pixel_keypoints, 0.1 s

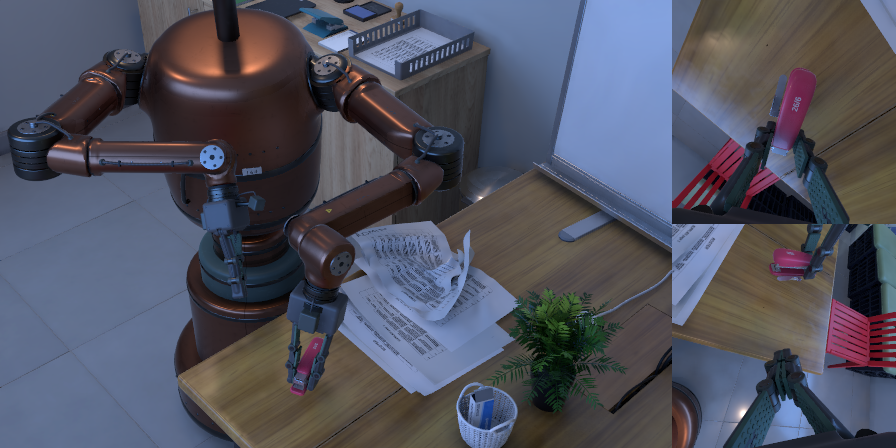R -196 131 1806, 16 99 4, -29 9 -95, 0. L -61 282 1676, -18 87 46, 93 30 -21, 28. Camera 1296, -2 -80 -59

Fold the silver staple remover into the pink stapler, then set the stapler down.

R393508500 L472660506474740508463736505
